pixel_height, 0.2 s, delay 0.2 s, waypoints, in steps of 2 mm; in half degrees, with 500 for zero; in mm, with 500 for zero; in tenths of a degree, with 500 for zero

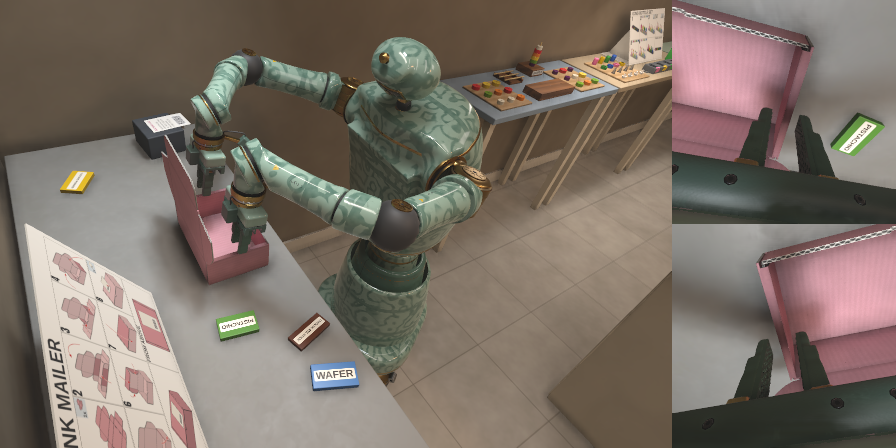R -240 678 838, -13 99 -8, 54 0 -84, 25. L -123 678 658, -13 99 -6, 53 2 -85, 25. Base. Camera 1636, 9 67 74, 99 -13 0

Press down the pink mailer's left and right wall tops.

R203187478500500501475 L238243478500500500475 B500500501
